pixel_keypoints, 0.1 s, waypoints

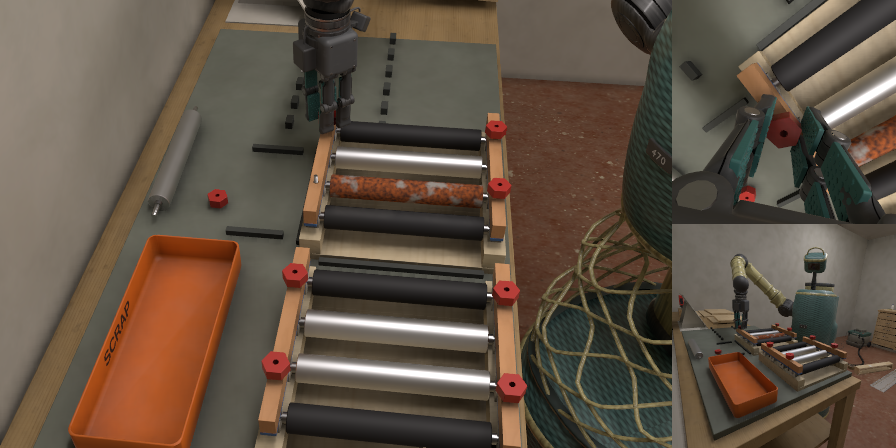R -12 -171 1175, 0 72 69, 53 59 -61, 27. Base. Camera 814, 0 -73 -69

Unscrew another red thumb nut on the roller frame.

R491229500478328492504336508 B500500500
